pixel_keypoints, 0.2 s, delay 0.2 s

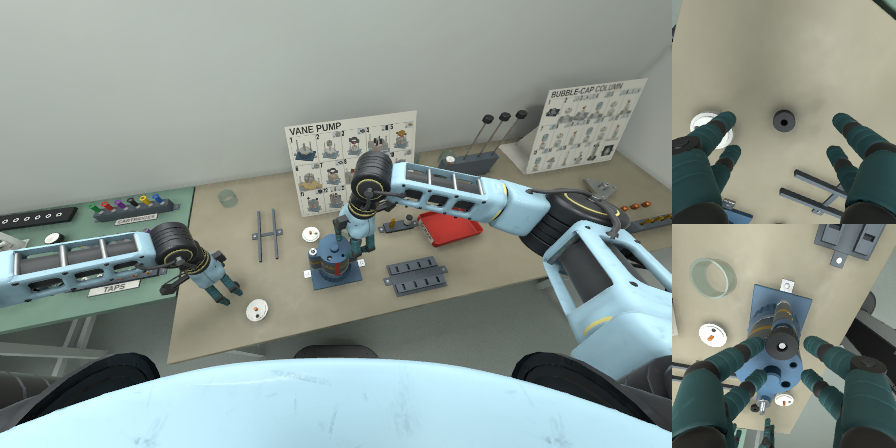R 36 48 565, -12 59 80, 45 75 -48, 35, tips 18 -26 131, 19 26 131, -19 25 131, -19 -25 131. L -307 159 610, 0 54 84, -66 -63 41, 89, tips 18 53 131, 19 -52 131, -19 -52 131, -19 52 132. Base. Head 0 57. Camera 1448, 0 -54 -84

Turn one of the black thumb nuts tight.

R523482499507519489521538502t500500500i500500500m500500500r500500500 L365560500378564500397608500i500500500m500500500r500500500 B500500500 E500500
